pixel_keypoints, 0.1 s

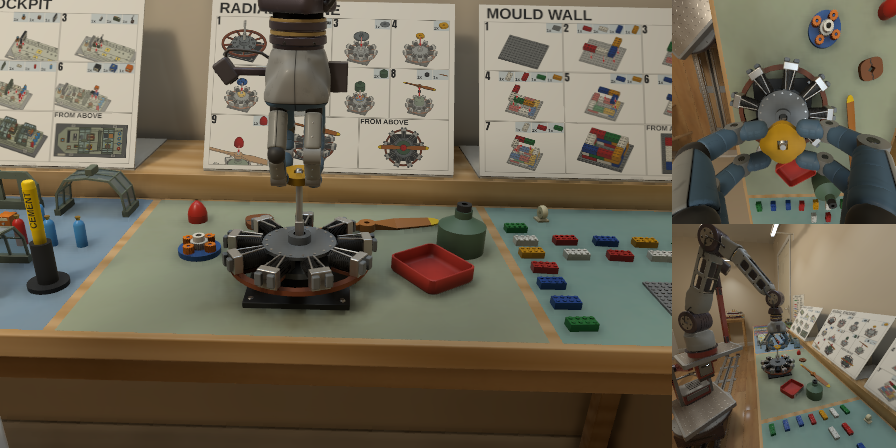R -43 -50 661, -2 91 40, 2 -40 91, 27, tips 18 -23 130, 18 20 130, -18 20 130, -18 -22 131. Base. Camera 355, 2 -92 -40

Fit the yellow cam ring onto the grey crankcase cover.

R462314518462474527464459507t500502499i500494497m500493497r500509496 B500500500
